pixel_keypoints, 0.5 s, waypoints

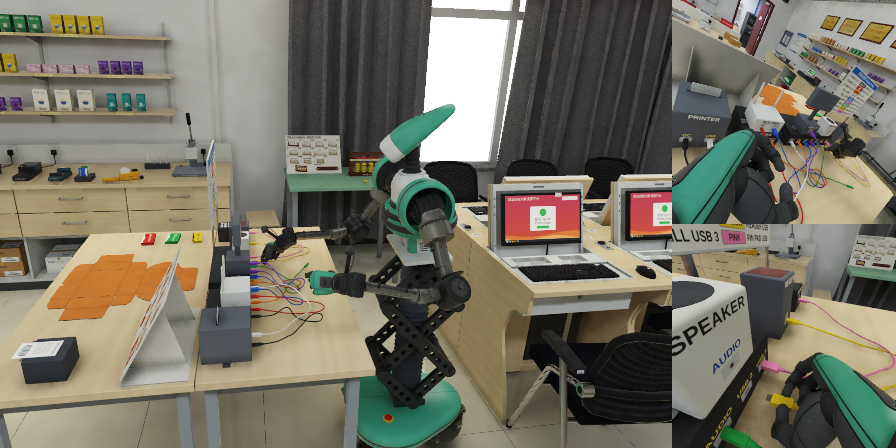R -327 170 2130, -54 82 20, -17 -34 93, 2, tips 18 35 107, 19 59 109, 7 45 63, -10 43 56, -22 42 51. L -46 171 1597, -1 6 100, 100 2 0, 7, tips 17 -31 107, 18 -62 108, 6 -43 74, -10 -40 66, -22 -39 60. Base. Camera 934, 3 -94 -35

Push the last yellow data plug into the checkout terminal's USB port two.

R437524499423558502423556497t503527479i506472477m500499500r500499500l500500500 L484579500488576500483575500t499500500i499500500m500500499r500500500l500500500 B500500500
